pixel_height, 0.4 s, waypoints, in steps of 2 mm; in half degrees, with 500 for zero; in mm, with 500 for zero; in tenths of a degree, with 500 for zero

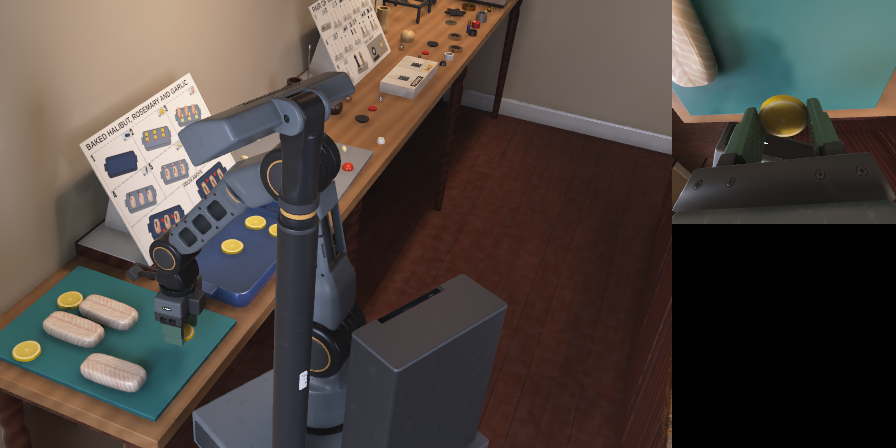R -232 1030 1131, 0 100 0, 27 0 96, 48. Base. Camera 1993, 4 56 83, 100 -6 0

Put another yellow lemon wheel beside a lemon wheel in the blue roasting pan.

R213279485501507499496 B500500500
